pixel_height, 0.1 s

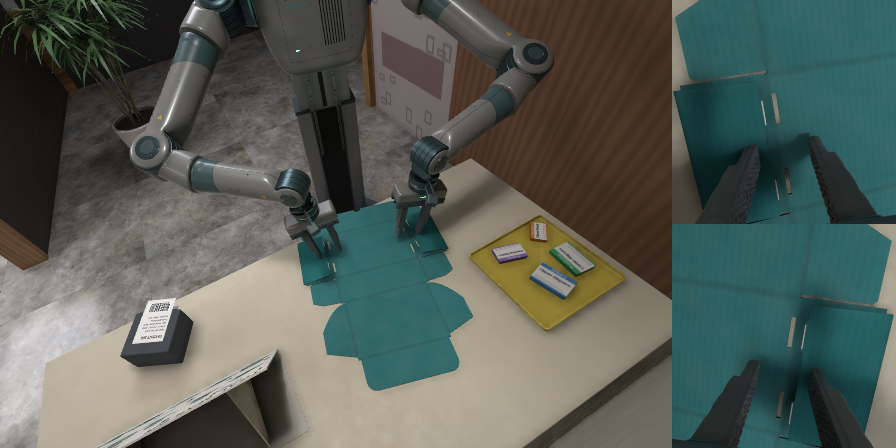R -125 760 581, 17 99 4, -97 17 -20, 50. L 105 760 628, -17 99 -3, -97 -17 -20, 50. Base. Camera 790, -10 74 66, 99 14 0

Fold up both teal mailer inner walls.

R315244070499500506501 L419218069501500494501
